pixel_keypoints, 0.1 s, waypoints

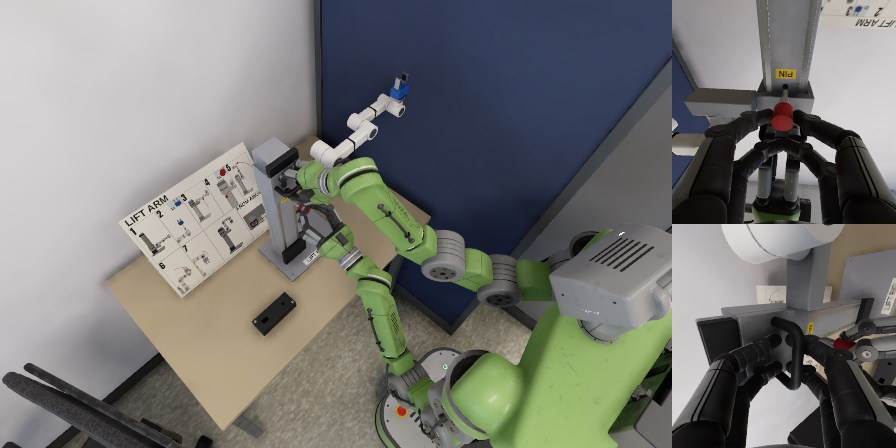R -105 -98 924, -59 -7 80, 47 77 42, 3, tips 18 -10 146, 18 10 146, -18 9 146, -18 -10 147. L -74 -39 955, -66 -74 9, -71 58 -40, 17, tips 18 15 146, 18 -18 146, -18 -5 142, -18 5 142. Base. Camera 1860, 2 -55 -83

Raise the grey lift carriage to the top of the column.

R485432487455429490458438486t500500500i500478489m500479490 L500527498465478502472470496t500477489i499533483m500519489r500481489 B500500500
